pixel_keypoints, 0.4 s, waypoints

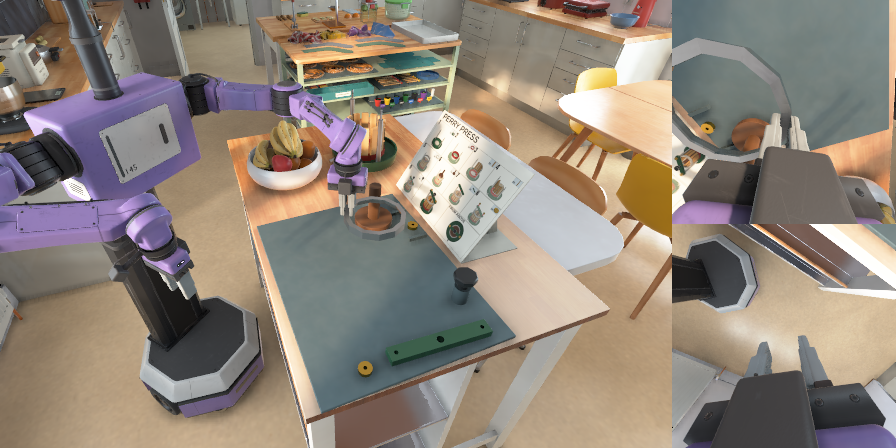R -342 141 844, 6 73 69, 86 32 -40, 38. L 31 -39 1019, 1 77 64, -98 -12 17, 12. Base. Camera 1674, -1 -77 -64

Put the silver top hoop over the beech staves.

R327537500337585500355599500 L514320519510384514517383521 B500500500
